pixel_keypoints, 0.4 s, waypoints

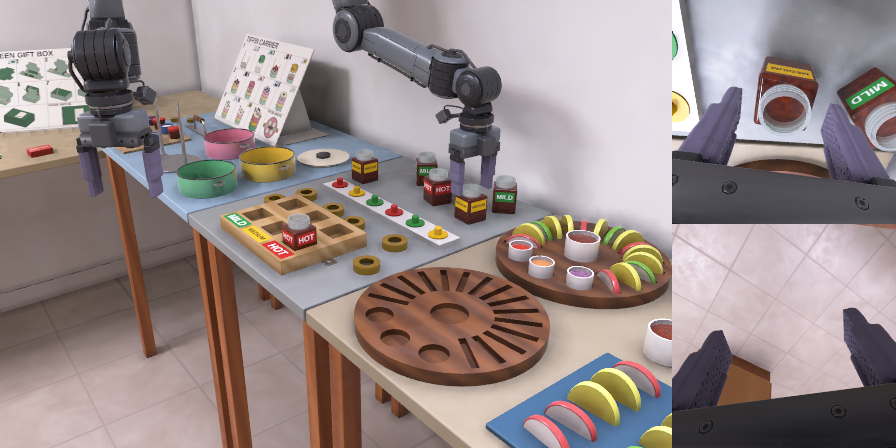R -338 -59 1023, 5 93 38, 98 2 -18, 94. L 285 -82 1338, 3 91 42, 88 -22 42, 68. Base. Camera 573, -3 -91 -42

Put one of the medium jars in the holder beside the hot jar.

R277334500 L636379510649454509616466510 B500500500
